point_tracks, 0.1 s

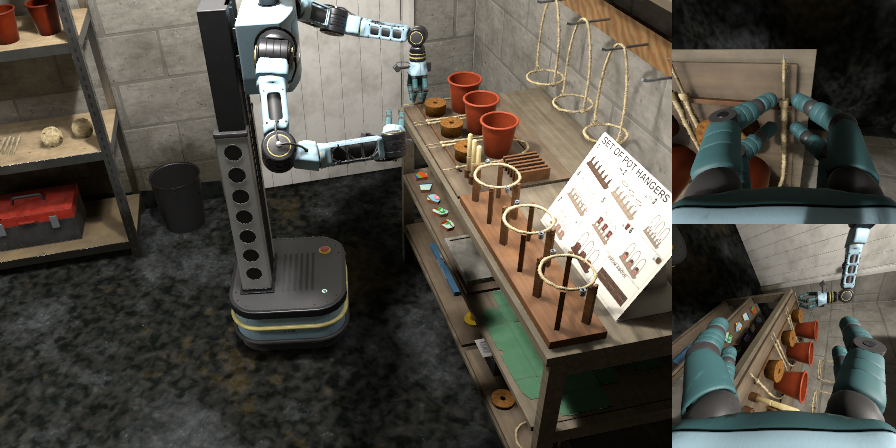R 166 -262 2052, 5 -23 97, 14 -96 -24, 112, tips 19 -66 131, 19 66 131, -19 66 131, -19 -66 131. L 300 -469 2553, 4 90 44, -16 -42 89, 14, tips 18 15 131, 19 -15 131, -19 -15 131, -19 15 131. Base. Camera 1931, -7 -81 -59
0: (392.1, 139.2, 1.935)
1: (387.5, 156.4, 2.067)
2: (394.6, 112.3, 2.036)
3: (0.019, -0.066, 0.131)
4: (0.019, 0.066, 0.131)
5: (-0.019, 0.066, 0.131)
6: (-0.019, -0.066, 0.131)
10: (416.6, 63.3, 2.500)
11: (415.2, 94.7, 2.568)
12: (417.6, 97.0, 2.538)
13: (0.018, 0.015, 0.131)
14: (0.019, -0.015, 0.131)
15: (-0.019, -0.015, 0.131)
16: (-0.019, 0.015, 0.131)
base: (0.000, 0.000, 0.000)

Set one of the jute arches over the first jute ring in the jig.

0: (392.1, 139.2, 1.935)
1: (387.5, 156.4, 2.068)
2: (394.6, 112.3, 2.036)
10: (416.5, 67.4, 2.508)
11: (415.4, 98.9, 2.571)
12: (417.3, 100.7, 2.547)
13: (0.018, 0.009, 0.131)
14: (0.019, -0.010, 0.131)
15: (-0.019, -0.009, 0.131)
16: (-0.019, 0.010, 0.131)
